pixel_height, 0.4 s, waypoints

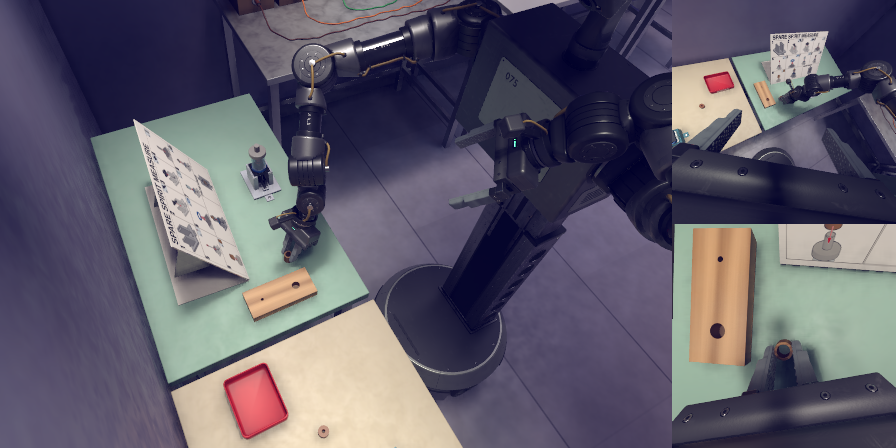R -61 1130 678, -27 93 -24, -68 0 73, 23. L 241 584 518, -64 73 24, 18 -16 97, 110. Base. Camera 1162, 5 82 57, 100 -6 0

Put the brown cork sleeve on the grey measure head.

R285232094500506499478 L460170577
